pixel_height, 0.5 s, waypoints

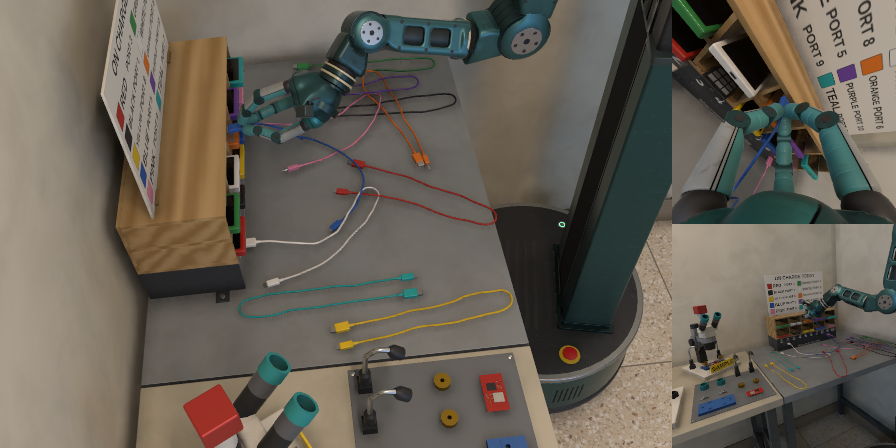R -199 857 906, -94 34 -8, -24 -47 85, 2, tips 0 -10 153, 8 4 153, -8 5 153. Base. Camera 1058, -5 78 62, 100 6 0

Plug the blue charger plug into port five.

R251123198500500500498t500506497i500500500m509494494 B500500500
